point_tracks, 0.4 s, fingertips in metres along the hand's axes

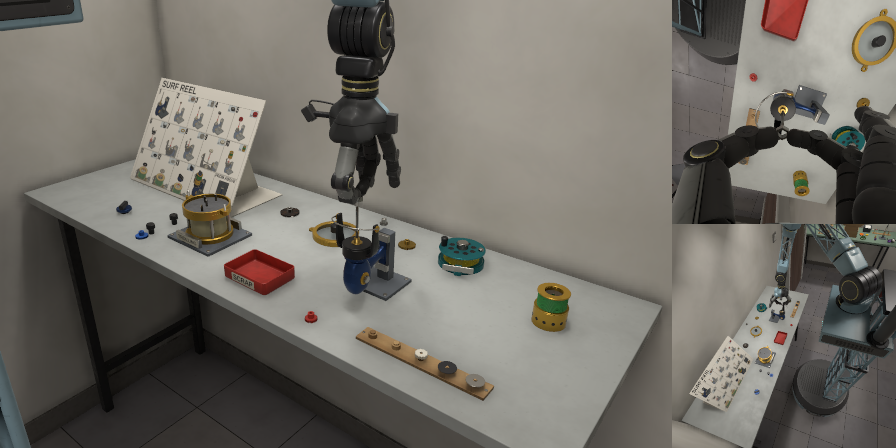R 38 -50 1018, 0 90 44, 43 -39 81, 9, tips 0 -19 158, 30 100 174, 0 14 160, -30 100 173. Base. Camera 619, 0 -90 -44
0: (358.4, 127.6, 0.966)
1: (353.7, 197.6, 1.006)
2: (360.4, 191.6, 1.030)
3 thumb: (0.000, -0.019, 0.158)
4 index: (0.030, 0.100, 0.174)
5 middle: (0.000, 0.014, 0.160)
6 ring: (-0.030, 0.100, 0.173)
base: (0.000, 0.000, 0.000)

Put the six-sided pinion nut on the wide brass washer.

0: (357.7, 145.9, 0.979)
1: (354.2, 213.2, 1.023)
2: (358.8, 208.9, 1.039)
3 thumb: (0.000, -0.015, 0.156)
5 middle: (0.000, 0.010, 0.159)
